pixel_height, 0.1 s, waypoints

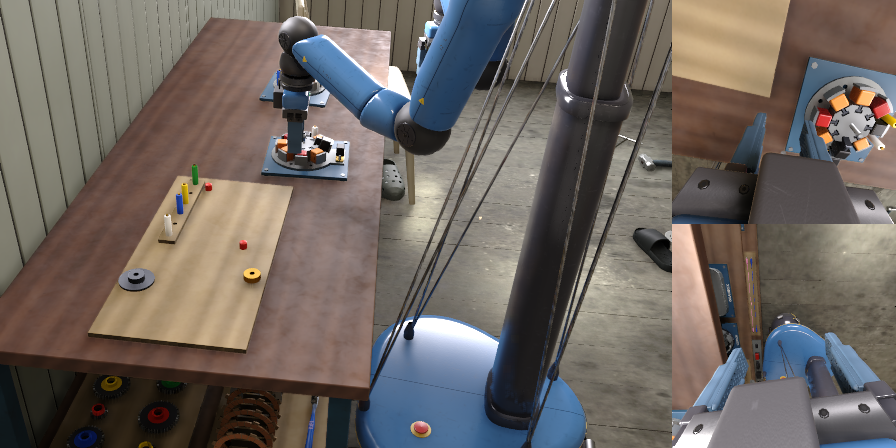R 304 676 1756, 0 100 0, 99 0 12, 94. L -48 681 1332, 0 100 1, 4 -1 100, 42. Base. Camera 783, 3 55 83, 100 -5 0

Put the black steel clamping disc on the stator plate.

R439070108500499500500 L263157103499501501500 B500500500
